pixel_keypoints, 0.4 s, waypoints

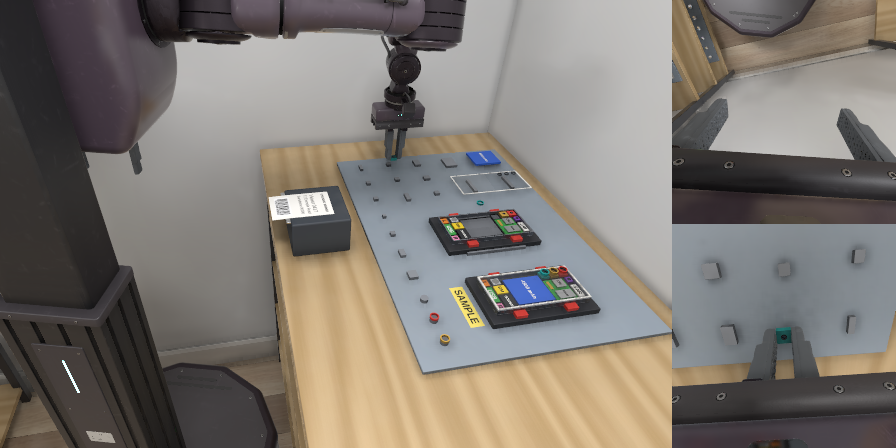R 136 -168 1133, -3 80 60, -98 10 -17, 14. L -493 -127 1050, -2 80 60, -100 -7 6, 110. Base. Camera 588, 2 -80 -60

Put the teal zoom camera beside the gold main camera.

R614342403611418410599420410 L261336499247409499304415499 B500500500
